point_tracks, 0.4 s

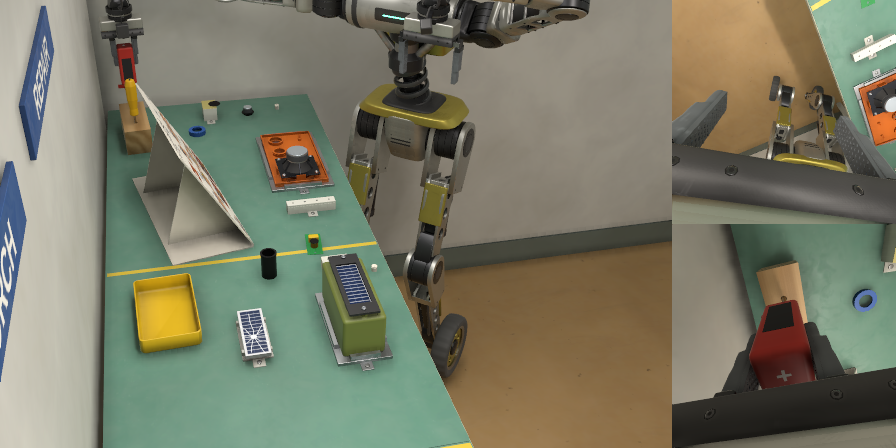R -579 -452 2286, -1 84 54, 95 -16 26, 42. L 202 -330 1806, -1 84 55, -88 -26 39, 110. Base. Camera 1090, 1 -84 -54
0: (119.1, 16.5, 2.221)
1: (113.5, 60.2, 2.278)
2: (136.3, 57.8, 2.294)
10: (431.6, 17.8, 1.740)
11: (400.3, 65.8, 1.831)
12: (455.6, 77.2, 1.781)
base: (0.000, 0.000, 0.000)

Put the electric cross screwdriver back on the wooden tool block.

0: (121.2, 29.0, 2.240)
1: (117.4, 71.8, 2.298)
2: (136.5, 69.7, 2.312)
10: (431.7, 17.8, 1.741)
11: (400.5, 65.8, 1.831)
12: (455.7, 77.3, 1.781)
